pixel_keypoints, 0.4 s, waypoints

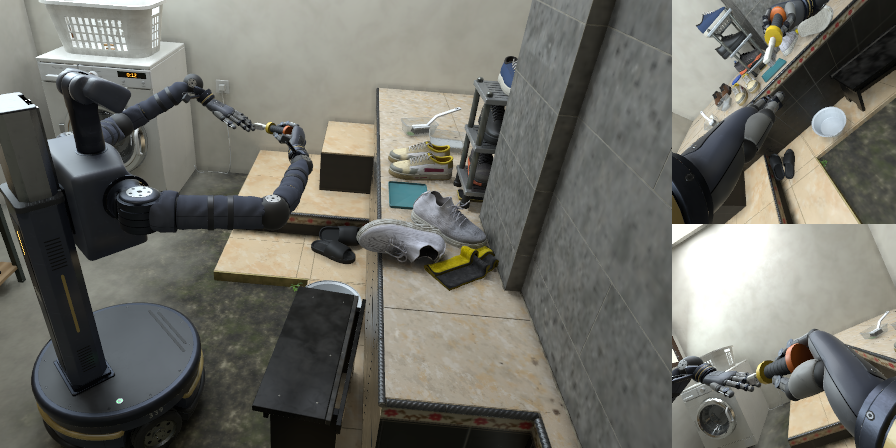R -199 -323 1742, -73 -25 64, 55 -77 33, 11, tips 16 32 124, 25 64 126, 6 54 124, -10 43 56, -22 41 51. L -418 -344 1919, 9 86 49, -97 -4 25, 29, tips 56 -104 74, 27 -144 97, 4 -153 102, -18 -145 97, -40 -123 85. Base. Camera 1564, 6 -85 -53

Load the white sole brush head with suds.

R466367500441364501444359499t507532485i494470486m499498499r500499500l500500500 L385320500385366501398366499t500500500i500500500m500499500r500500500l500500500 B497500494
